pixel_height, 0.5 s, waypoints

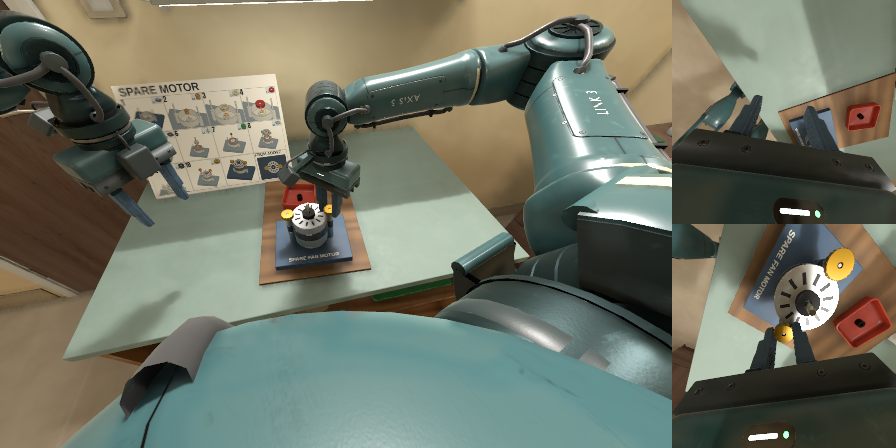R -14 353 344, 0 100 1, -84 0 55, 23. L -292 271 271, 0 100 0, 43 0 90, 59. Base. Head -29 50. Camera 481, 0 76 64, 100 0 0

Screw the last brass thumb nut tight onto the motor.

R329207127500514501510 L162204210500500500500 B500500500 E500500
